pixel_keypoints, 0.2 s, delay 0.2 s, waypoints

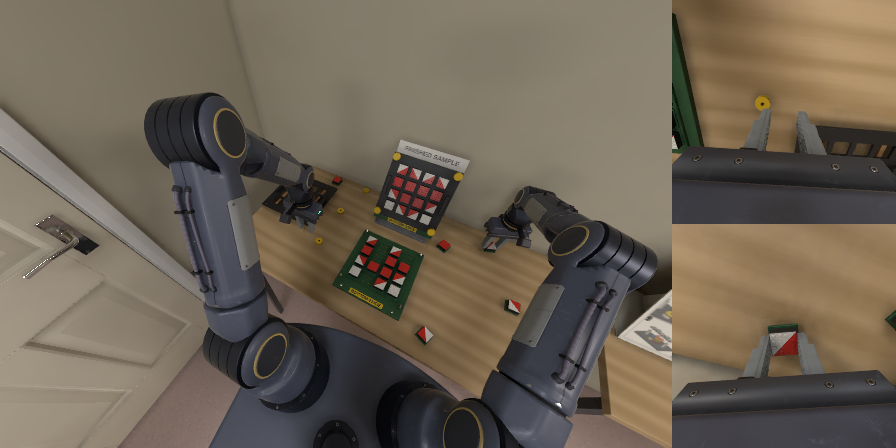R 536 72 817, 0 60 80, -99 -10 8, 31. L -98 9 789, 0 60 80, -87 -39 30, 31. Base. Camera 1546, 0 -60 -80

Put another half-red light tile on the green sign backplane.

R662487435648521448636523439 L465467500464498500476507500 B500500501
